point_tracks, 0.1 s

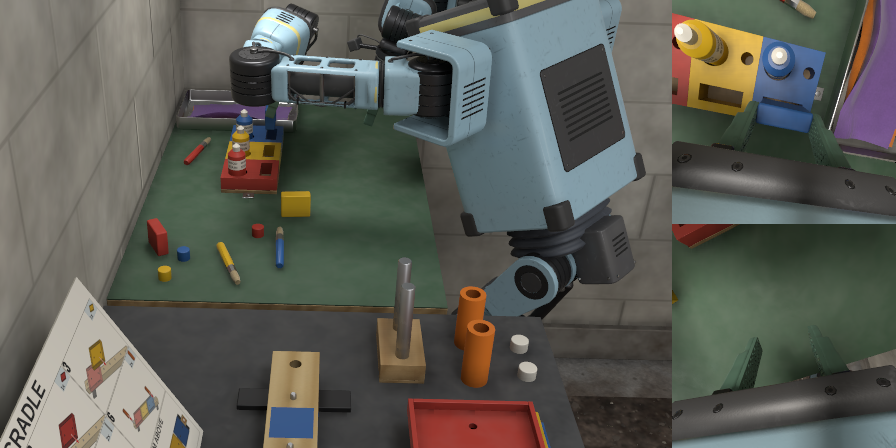R 77 -241 1916, -29 81 51, 15 -49 86, 54. L -149 -272 2027, -32 82 48, 0 -50 87, 57. Base. Camera 898, 3 -86 -50
0: (387.4, 63.6, 1.855)
1: (368.1, 119.7, 1.885)
2: (371.9, 106.6, 1.948)
10: (286.1, 58.8, 1.970)
11: (272.0, 99.5, 2.060)
12: (269.8, 112.3, 1.993)
base: (0.000, 0.000, 0.000)

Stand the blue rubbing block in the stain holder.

0: (387.4, 63.7, 1.855)
1: (368.1, 119.7, 1.885)
2: (371.9, 106.6, 1.948)
10: (286.1, 63.9, 1.976)
11: (271.9, 104.7, 2.064)
12: (269.9, 116.7, 2.002)
